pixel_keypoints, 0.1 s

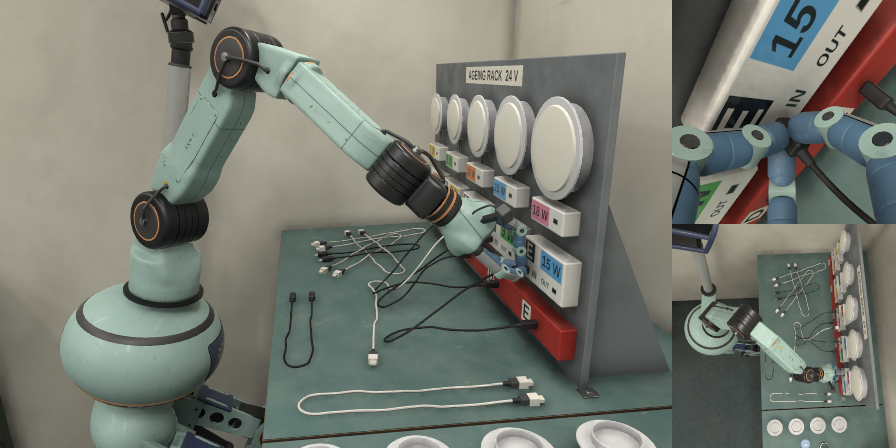R 292 66 821, 79 57 22, -60 78 16, 4, tips 0 -5 141, 12 5 143, -11 5 143. Base. Camera 1252, -4 -96 -29

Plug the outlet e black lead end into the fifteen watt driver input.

R624497501683552502675566501t500507495i479490486m520490487 B500500500
